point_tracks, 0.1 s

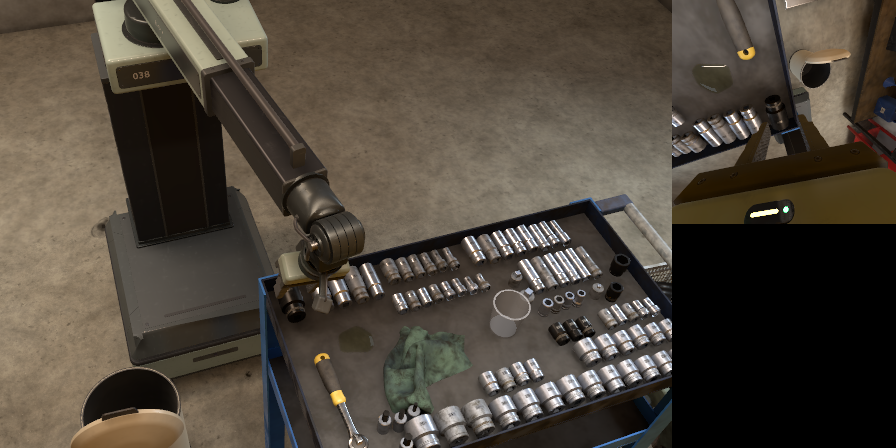R -74 114 1307, -29 37 88, -93 12 -36, 48. Camera 2063, 5 -66 -75
0: (311.9, 265.6, 1.201)
1: (311.9, 283.8, 1.319)
2: (276.0, 289.6, 1.295)

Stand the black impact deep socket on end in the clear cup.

0: (312.4, 273.0, 1.213)
1: (311.7, 289.5, 1.331)
2: (276.3, 295.3, 1.307)
